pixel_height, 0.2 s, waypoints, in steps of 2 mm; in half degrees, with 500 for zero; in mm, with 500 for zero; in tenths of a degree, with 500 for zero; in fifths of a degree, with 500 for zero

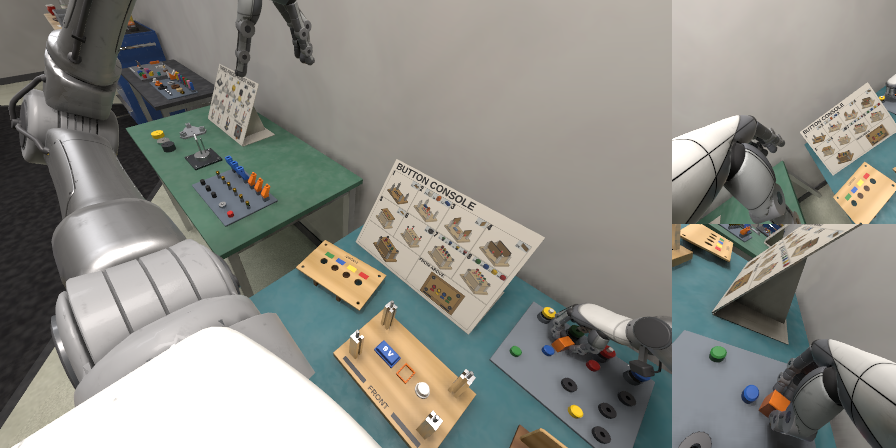R 550 672 289, 0 100 0, -31 0 95, 19, tips 15 29 134, 26 66 136, 7 64 136, -11 43 71. L -99 137 524, 0 100 0, -77 0 -64, 104, tips 9 10 133, 25 -112 135, 7 -113 135, -11 -113 131. Base. Head 50 44. Camera 1517, 0 70 71, 100 0 0

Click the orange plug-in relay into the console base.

R565338422500500500484t500501500i500498499m500499499r500500499 L275061690 B500500500
